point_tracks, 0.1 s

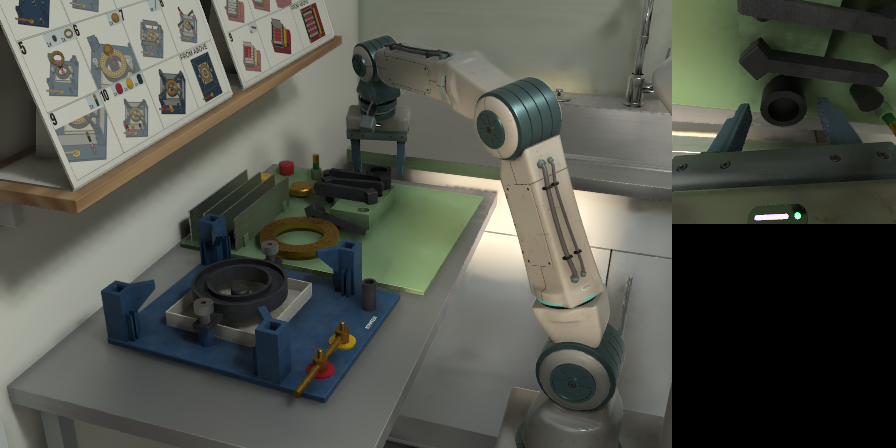R 81 -108 1527, 4 79 61, -99 -6 15, 70. Base. Camera 623, -1 -90 -43
0: (376.9, 110.7, 1.455)
1: (401.3, 167.5, 1.521)
2: (354.3, 165.1, 1.534)
base: (0.000, 0.000, 0.000)

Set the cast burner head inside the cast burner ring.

0: (376.8, 117.3, 1.460)
1: (401.1, 173.6, 1.526)
2: (354.3, 171.1, 1.539)
